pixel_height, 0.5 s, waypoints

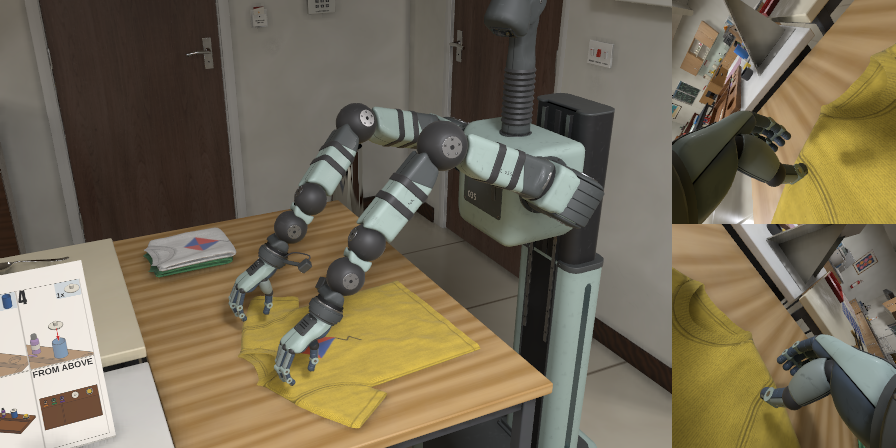R -196 775 1288, 0 100 -1, -91 -1 -40, 38, tips 13 14 105, 18 65 105, 3 65 105, -10 65 102. L -91 775 1075, -1 100 -1, 86 1 51, 38, tips 13 -14 104, 18 -65 105, 3 -65 105, -10 -65 102. Base. Camera 832, -1 41 91, 100 3 0

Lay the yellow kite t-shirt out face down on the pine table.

R256328014500500500501t500500500i500500500m500500500r500499500 L299388014500500500499t500500500i500500500m500500500r500500500 B500500500
